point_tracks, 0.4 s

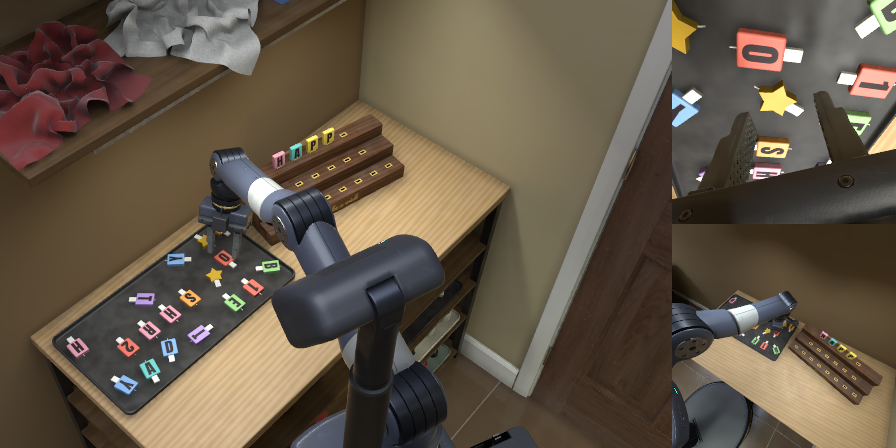R -258 59 1797, -14 83 54, 97 23 -11, 47. Base. Camera 1461, 4 -67 -74
0: (225.5, 204.6, 1.732)
1: (208.3, 245.3, 1.801)
2: (236.3, 252.2, 1.794)
base: (0.000, 0.000, 0.000)

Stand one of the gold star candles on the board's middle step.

0: (206.6, 218.9, 1.734)
1: (198.1, 264.8, 1.795)
2: (227.3, 259.3, 1.809)
